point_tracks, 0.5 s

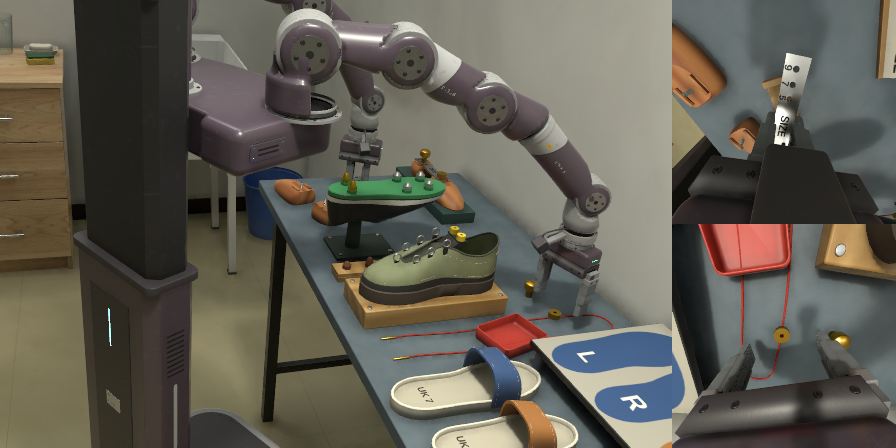R 440 143 1418, -9 89 46, -59 -42 69, 87. L 48 -89 1753, -11 89 44, 98 18 -11, 25. Base. Camera 1563, 10 -89 -44
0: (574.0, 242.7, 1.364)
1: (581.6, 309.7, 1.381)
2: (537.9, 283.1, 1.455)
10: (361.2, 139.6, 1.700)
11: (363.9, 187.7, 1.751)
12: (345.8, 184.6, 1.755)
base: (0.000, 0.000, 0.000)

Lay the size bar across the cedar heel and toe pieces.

0: (574.0, 242.6, 1.364)
1: (581.7, 309.6, 1.381)
2: (537.9, 283.0, 1.455)
10: (351.3, 130.2, 1.687)
11: (347.3, 179.0, 1.732)
12: (342.9, 175.8, 1.747)
